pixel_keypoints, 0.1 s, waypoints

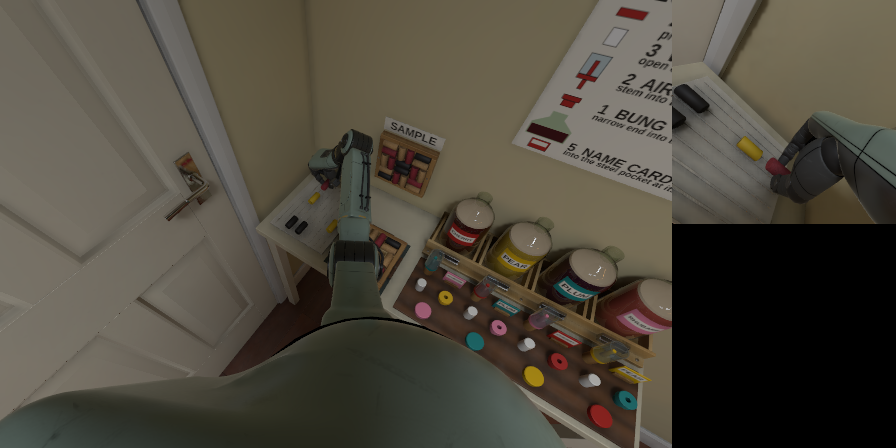R -34 -145 1008, 10 45 89, -83 -46 33, 7, tips 19 36 149, 21 73 150, 8 53 82, -13 49 73. Base. Head 21 55. Camera 802, 0 -57 -82

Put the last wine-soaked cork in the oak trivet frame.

R491411466497446472493443468t501509498i501493498m500500497r500501497 B500500500 E501500
